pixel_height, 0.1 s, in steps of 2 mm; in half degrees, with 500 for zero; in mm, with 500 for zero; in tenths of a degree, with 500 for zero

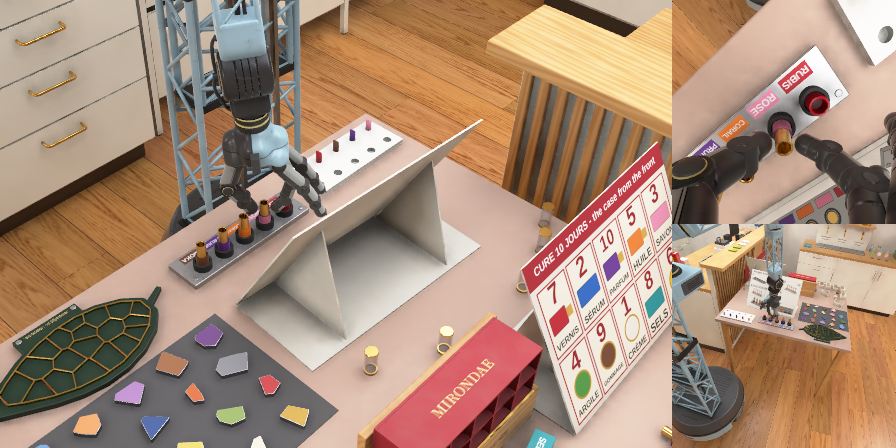R -109 1064 1211, 7 100 0, 99 -7 8, 22, tips 0 -24 176, 30 103 173, 0 21 178, -30 100 174. Base. Camera 1982, 1 68 74, 100 -2 0

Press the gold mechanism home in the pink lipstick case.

R263200461500500500501t500499500i500515490m500501500r500518488
